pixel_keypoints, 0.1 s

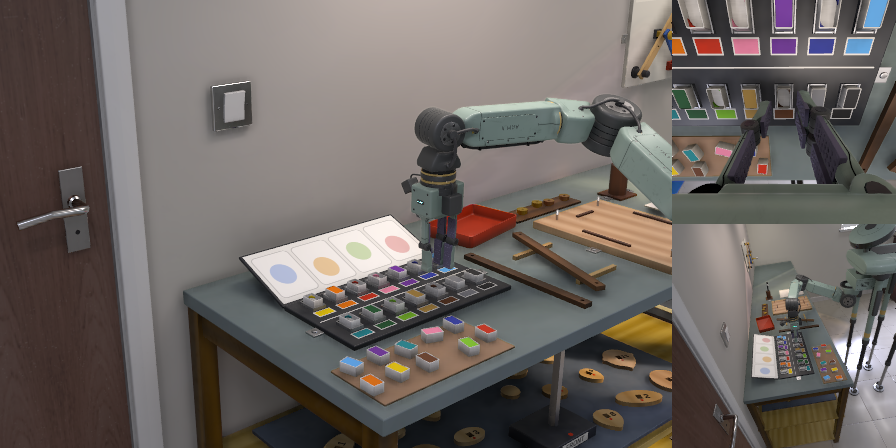R 184 65 1613, 1 94 35, 78 -22 58, 30. Base. Camera 685, -1 -94 -34

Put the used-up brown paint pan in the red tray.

R601471502589568502608557502 B500500500
